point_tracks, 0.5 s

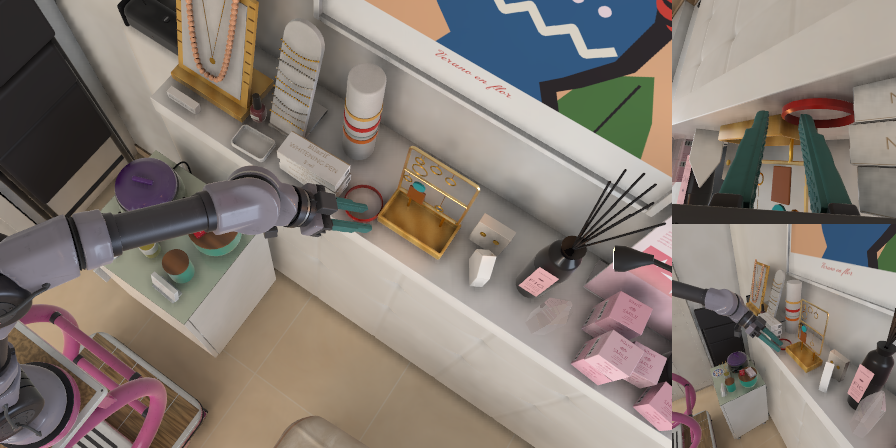R 47 -11 1146, 73 11 67, -18 -92 34, 28. Camera 1088, 3 -35 -94
0: (310.9, 208.9, 1.066)
1: (363.8, 229.4, 1.138)
2: (358.7, 204.8, 1.155)

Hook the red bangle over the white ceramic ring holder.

0: (313.2, 209.2, 1.071)
1: (364.1, 222.5, 1.148)
2: (362.0, 212.2, 1.155)
